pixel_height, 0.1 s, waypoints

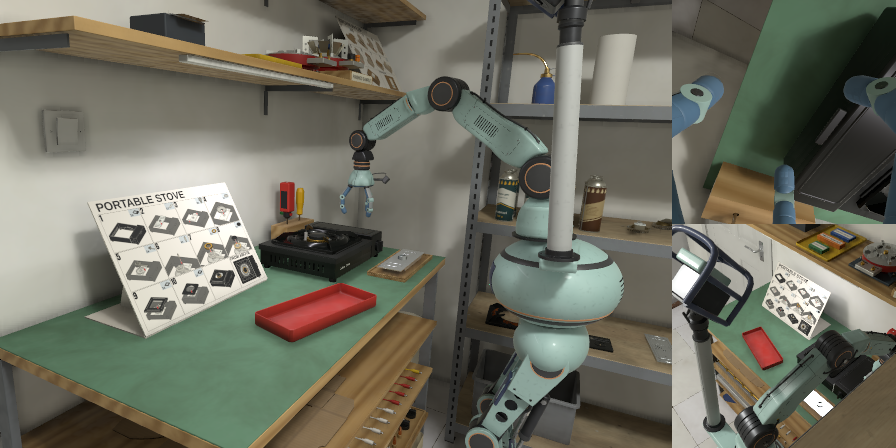R 100 307 1630, 1 100 0, -53 1 -85, 96, tips 0 -56 147, 48 28 147, -48 28 147. Base. Camera 443, 1 22 98, 100 -4 0

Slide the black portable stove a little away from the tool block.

R357211127501494501501t500500500i500500500m500500500 B500500500
